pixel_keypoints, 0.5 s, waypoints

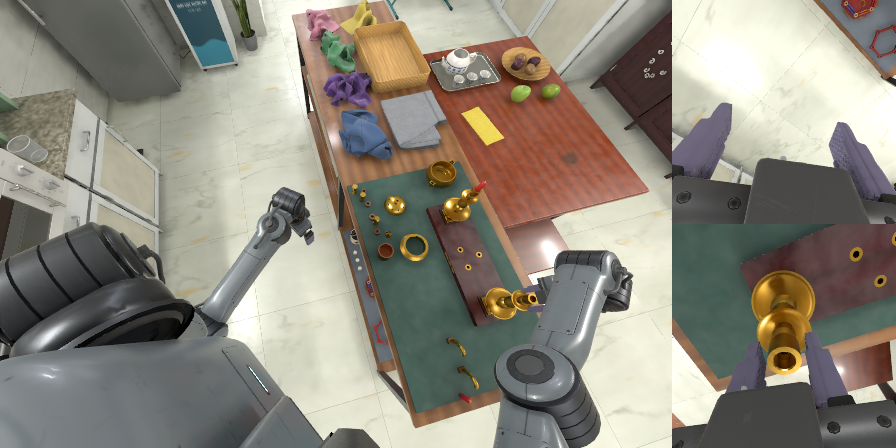R 545 210 715, 0 36 93, -8 -93 36, 39. L -123 22 865, 0 37 93, 70 67 -26, 94. Base. Camera 977, 0 -37 -93

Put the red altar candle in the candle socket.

R725603477693627480685593481 L458487499 B500500500
